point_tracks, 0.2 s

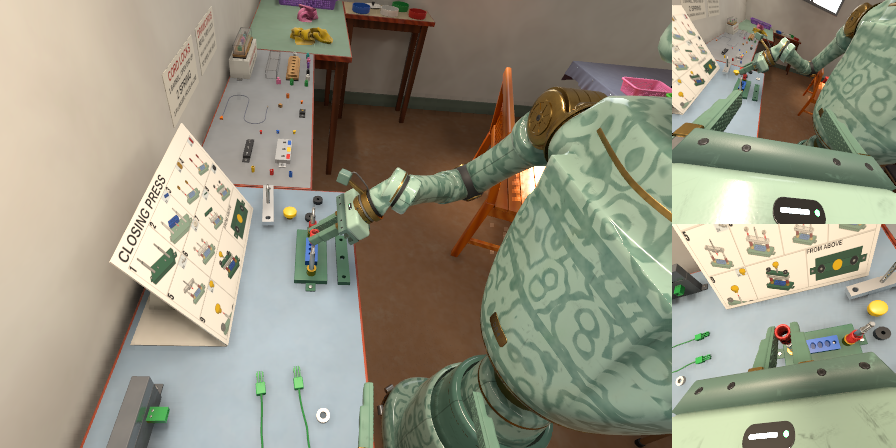R -45 24 818, -82 43 37, -4 -70 71, 19. L 97 199 419, 9 -55 83, 100 6 -6, 110. Base. Camera 738, 10 -71 -70
0: (360.8, 209.6, 0.773)
1: (314.4, 240.3, 0.804)
2: (314.3, 227.6, 0.832)
10: (436.3, 533.1, 0.319)
11: (480.4, 405.9, 0.415)
12: (363.3, 395.3, 0.423)
base: (0.000, 0.000, 0.000)

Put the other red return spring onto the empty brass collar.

0: (360.2, 211.9, 0.778)
1: (314.0, 241.3, 0.811)
2: (314.0, 230.6, 0.834)
10: (436.1, 533.7, 0.319)
11: (480.3, 406.2, 0.415)
12: (363.2, 395.6, 0.423)
